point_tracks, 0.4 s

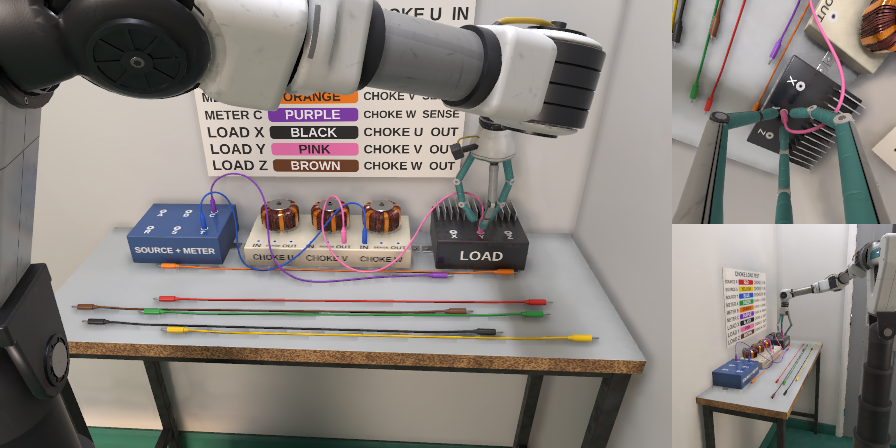R 293 -9 1034, 4 83 55, 7 -55 83, 21, tips 0 -17 198, 14 9 199, -14 9 199. Base. Camera 616, -3 -87 -50
0: (488.5, 165.0, 0.967)
1: (482.4, 224.0, 1.017)
2: (479.1, 212.9, 1.051)
3: (0.000, -0.017, 0.198)
4: (0.014, 0.009, 0.199)
5: (-0.014, 0.009, 0.199)
base: (0.000, 0.000, 0.000)

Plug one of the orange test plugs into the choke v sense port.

0: (494.2, 148.1, 0.933)
1: (487.6, 210.3, 0.983)
2: (483.7, 197.7, 1.020)
3: (0.000, -0.020, 0.199)
4: (0.017, 0.010, 0.200)
5: (-0.017, 0.010, 0.200)
